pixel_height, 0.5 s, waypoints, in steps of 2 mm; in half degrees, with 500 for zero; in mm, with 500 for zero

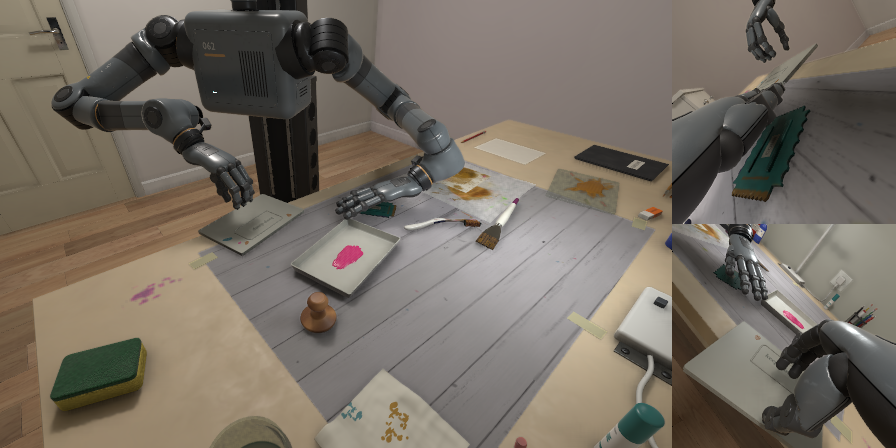R -229 385 666, 20 98 -10, 85 -22 -48, 45, tips 17 17 123, 26 78 125, 6 79 125, -16 81 121. L 93 465 689, -32 94 -12, 89 34 29, 28, tips 58 -103 74, 33 -142 97, 6 -153 101, -22 -144 97. Camera 1187, 0 57 82, 100 0 0

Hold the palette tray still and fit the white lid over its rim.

R228200391480492464494t500498500i500498500m500498500r500495500 L372220360501500499501t500500500i500500500m500500500r501505506
